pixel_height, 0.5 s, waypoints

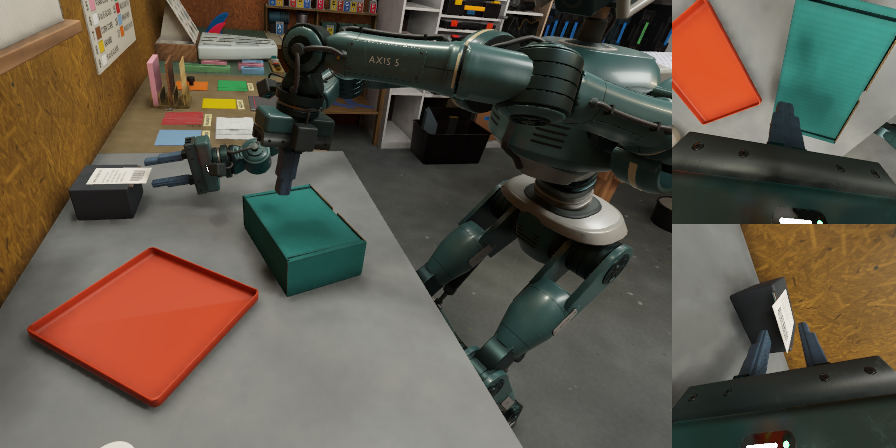R -340 385 737, -96 15 -24, -15 -99 0, 38. L -59 303 566, -15 99 -8, 87 17 47, 0. Base. Camera 460, 5 54 84, 100 -9 0

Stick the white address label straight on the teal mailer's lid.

R145172074500500500500 L282185158 B500500500
